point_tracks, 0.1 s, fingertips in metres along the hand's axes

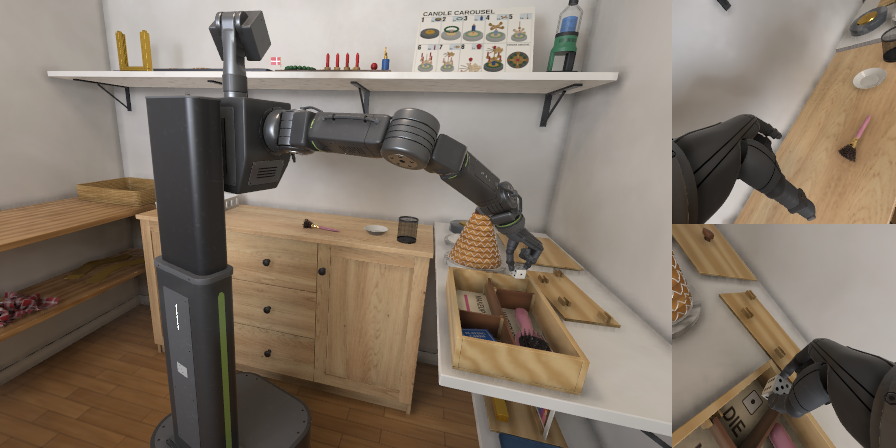R 464 110 851, -5 96 28, 100 4 4, 11, tips 13 22 104, 13 55 105, 5 38 52, -9 36 47, -18 35 43. L -216 -271 1442, -4 96 27, -64 18 -74, 61, tips 13 10 103, 13 -89 104, 5 -37 62, -8 -34 55, -18 -33 50. Base. Camera 422, 4 -96 -27
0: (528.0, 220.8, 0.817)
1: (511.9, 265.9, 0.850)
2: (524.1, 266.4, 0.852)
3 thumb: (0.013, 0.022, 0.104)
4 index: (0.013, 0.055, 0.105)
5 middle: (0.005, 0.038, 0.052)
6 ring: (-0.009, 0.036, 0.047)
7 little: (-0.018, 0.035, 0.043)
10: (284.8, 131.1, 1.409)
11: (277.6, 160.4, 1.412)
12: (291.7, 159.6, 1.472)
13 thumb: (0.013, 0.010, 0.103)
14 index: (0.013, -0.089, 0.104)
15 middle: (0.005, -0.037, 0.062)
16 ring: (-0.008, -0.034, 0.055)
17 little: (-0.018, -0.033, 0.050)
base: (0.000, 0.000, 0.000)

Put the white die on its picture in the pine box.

0: (523.8, 230.1, 0.827)
1: (510.7, 274.6, 0.860)
2: (518.3, 274.9, 0.860)
3 thumb: (0.013, 0.034, 0.102)
4 index: (0.015, 0.043, 0.102)
6 ring: (-0.009, 0.035, 0.047)
7 little: (-0.018, 0.034, 0.044)
13 thumb: (0.013, 0.010, 0.104)
